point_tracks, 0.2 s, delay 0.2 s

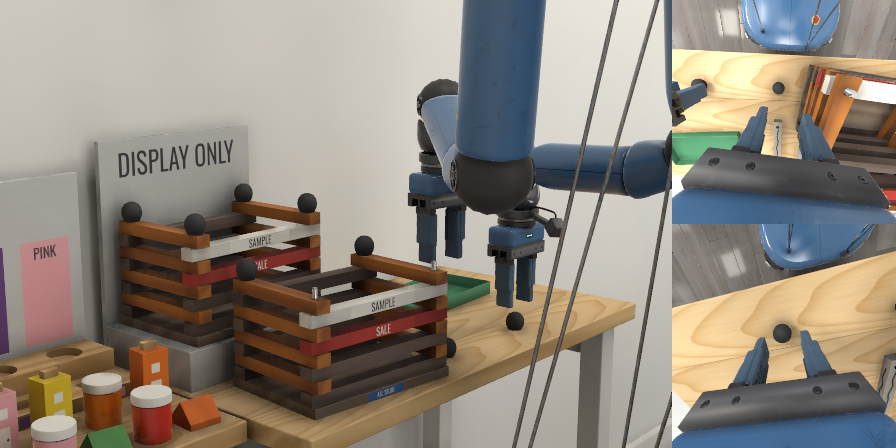R 299 121 1776, 0 98 19, -70 14 -70, 46. L 159 42 1610, 0 98 19, -77 12 -62, 46. Base. Camera 1323, -1 -98 -19
0: (515.8, 225.0, 1.753)
1: (525.1, 291.9, 1.799)
2: (502.1, 299.2, 1.753)
10: (441.0, 172.6, 1.587)
11: (424.1, 254.0, 1.590)
12: (454.8, 248.0, 1.631)
base: (0.000, 0.000, 0.000)

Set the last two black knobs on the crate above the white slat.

0: (516.8, 227.0, 1.754)
1: (525.5, 293.4, 1.802)
2: (503.8, 301.3, 1.754)
10: (447.6, 229.0, 1.609)
11: (433.0, 309.9, 1.609)
12: (458.9, 301.3, 1.656)
